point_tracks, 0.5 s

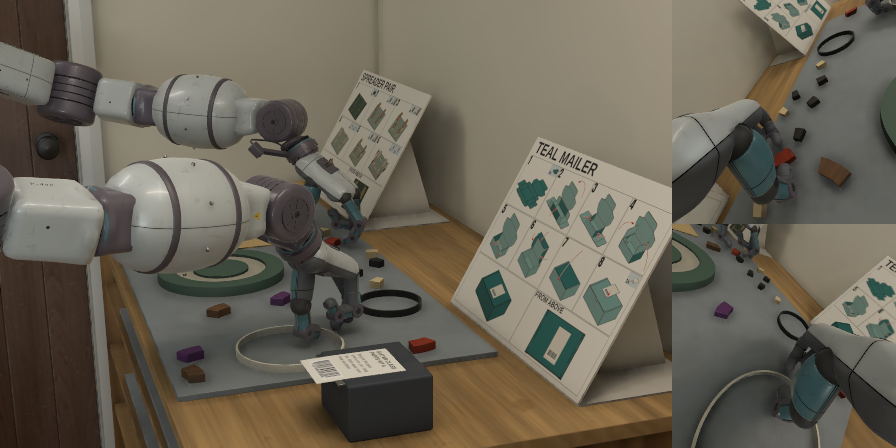R -13 164 1662, 2 96 27, 69 -21 69, 13, tips 24 35 133, 26 82 135, 9 54 93. L -6 34 2121, 2 96 27, -89 -11 45, 20, tips 24 -30 133, 25 -87 135, 8 -54 93. Base. Camera 1506, -2 -96 -27
0: (324.3, 256.4, 1.630)
1: (318.5, 336.8, 1.651)
2: (334.0, 330.5, 1.674)
3: (0.024, 0.035, 0.133)
4: (0.026, 0.082, 0.135)
5: (0.009, 0.054, 0.093)
10: (330.6, 179.3, 2.088)
11: (322.6, 239.6, 2.130)
12: (341.5, 242.1, 2.112)
13: (0.024, -0.030, 0.133)
14: (0.025, -0.087, 0.135)
15: (0.008, -0.054, 0.093)
base: (0.000, 0.000, 0.000)

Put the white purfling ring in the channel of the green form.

0: (324.6, 263.5, 1.633)
1: (318.7, 343.6, 1.654)
2: (334.3, 337.3, 1.677)
3: (0.024, 0.034, 0.133)
10: (330.6, 179.2, 2.088)
11: (322.6, 239.5, 2.130)
12: (341.5, 242.0, 2.112)
13: (0.024, -0.030, 0.132)
14: (0.025, -0.086, 0.135)
